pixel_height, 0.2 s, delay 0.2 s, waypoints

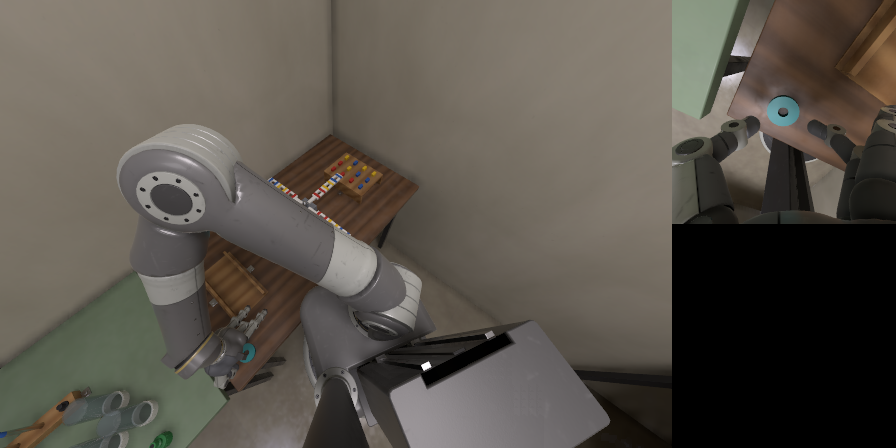R -298 809 8, 0 100 -1, 23 1 97, 62, tips 0 -44 169, 30 122 159, 0 42 171, -30 125 157. Base. Camera 869, 0 86 50, 100 0 0

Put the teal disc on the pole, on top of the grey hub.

R241351051500500500501t500500500i500503497m500500500r500500500 B501500500
